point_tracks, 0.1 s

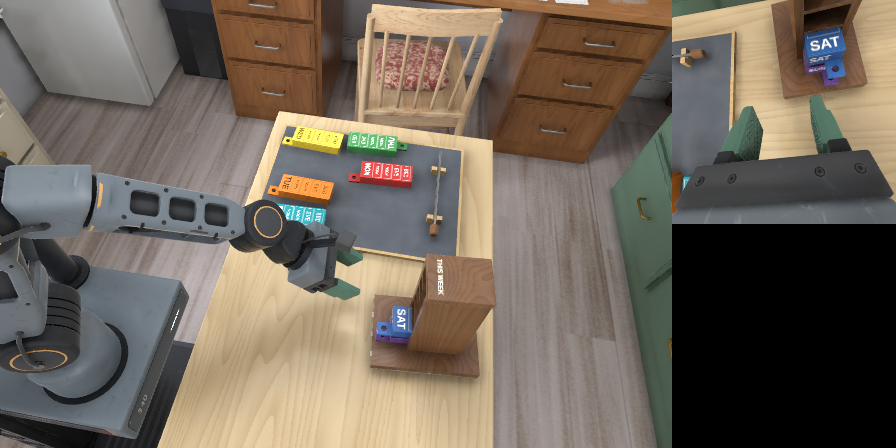R 22 86 803, 75 44 50, -10 82 -56, 54. Base. Camera 809, 1 -56 -83
0: (291.5, 244.7, 0.742)
1: (349.9, 255.2, 0.824)
2: (346.1, 294.0, 0.782)
base: (0.000, 0.000, 0.000)

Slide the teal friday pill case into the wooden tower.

0: (271.4, 222.4, 0.773)
1: (329.1, 235.4, 0.854)
2: (324.1, 271.6, 0.813)
